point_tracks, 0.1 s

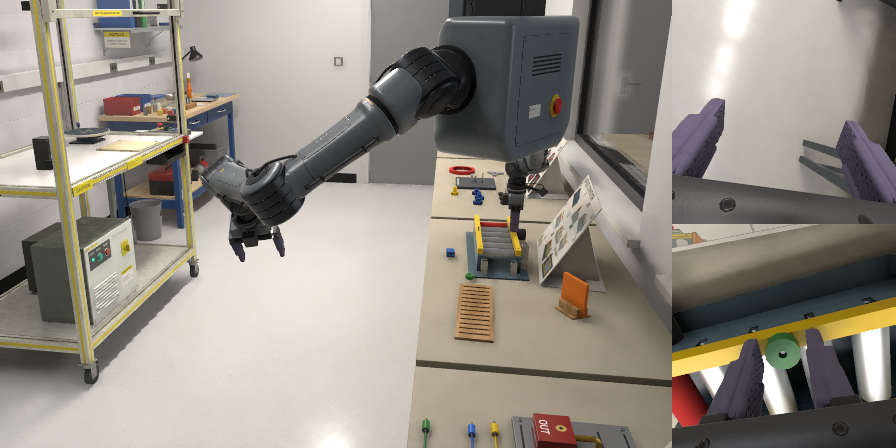R 616 8 2254, 1 95 30, -24 30 -92, 37. L -190 73 1666, 18 65 74, 98 -13 -13, 94. Base. Camera 1657, 0 -95 -31
0: (515.6, 191.8, 2.218)
1: (513.1, 222.9, 2.280)
2: (513.2, 227.8, 2.228)
10: (247.5, 221.0, 1.578)
11: (282.5, 248.7, 1.659)
12: (239.3, 254.4, 1.673)
base: (0.000, 0.000, 0.000)

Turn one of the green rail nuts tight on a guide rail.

0: (516.2, 191.8, 2.217)
1: (509.6, 223.0, 2.280)
2: (517.4, 227.9, 2.227)
10: (247.5, 221.0, 1.577)
11: (282.5, 248.8, 1.658)
12: (239.3, 254.5, 1.673)
